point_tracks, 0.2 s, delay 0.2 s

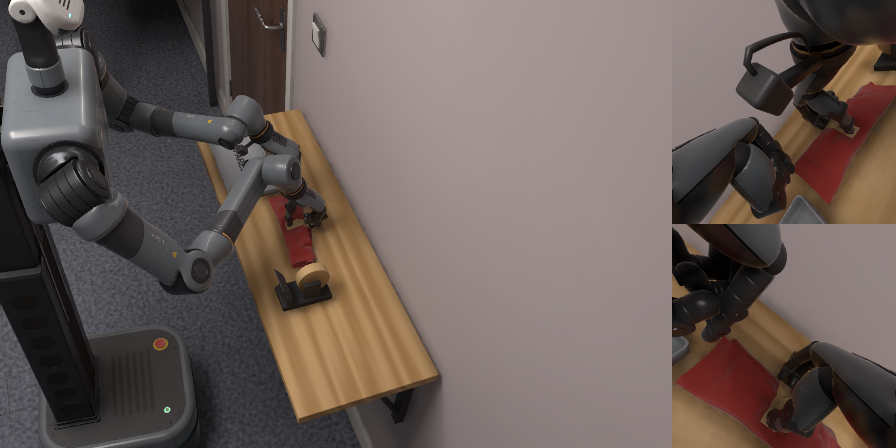R -92 -8 1840, -28 69 66, 90 -5 43, 42, tips 17 17 124, 26 76 124, 6 76 124, -13 41 67. L -136 -125 1868, -7 66 75, -100 -6 -4, 0, tips 23 -44 81, 23 -47 124, 6 -44 75, -13 -41 67. Base. Camera 2254, 7 -67 -74
0: (311.9, 186.4, 1.761)
1: (288.8, 220.5, 1.826)
2: (310.8, 219.4, 1.853)
3: (0.017, 0.017, 0.124)
4: (0.026, 0.076, 0.124)
5: (0.006, 0.076, 0.124)
6: (-0.013, 0.041, 0.067)
10: (284.3, 142.2, 1.778)
11: (279.7, 175.5, 1.868)
12: (287.3, 176.0, 1.869)
13: (0.023, -0.044, 0.081)
14: (0.023, -0.047, 0.124)
15: (0.006, -0.044, 0.075)
16: (-0.013, -0.041, 0.067)
base: (0.000, 0.000, 0.000)

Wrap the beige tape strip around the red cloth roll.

0: (312.1, 187.0, 1.762)
1: (289.6, 221.0, 1.829)
2: (310.5, 220.0, 1.854)
3: (0.017, 0.020, 0.123)
4: (0.026, 0.074, 0.124)
5: (0.006, 0.074, 0.124)
6: (-0.013, 0.041, 0.066)
10: (284.4, 142.2, 1.778)
11: (279.8, 175.5, 1.868)
12: (287.3, 176.1, 1.869)
13: (0.024, -0.044, 0.080)
14: (0.024, -0.047, 0.124)
16: (-0.013, -0.041, 0.066)
